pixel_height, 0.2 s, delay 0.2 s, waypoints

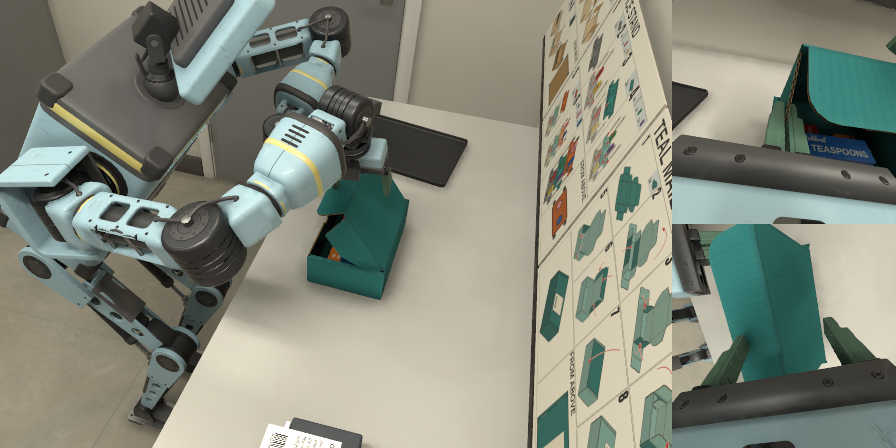R 78 695 860, 20 94 27, 95 -12 -28, 91. L 97 768 990, 92 22 -32, -34 4 -94, 2. Base. Camera 893, 3 68 73, 100 -4 0

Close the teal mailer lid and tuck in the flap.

R365194176500501499483 L365174123502499503498 B500501500
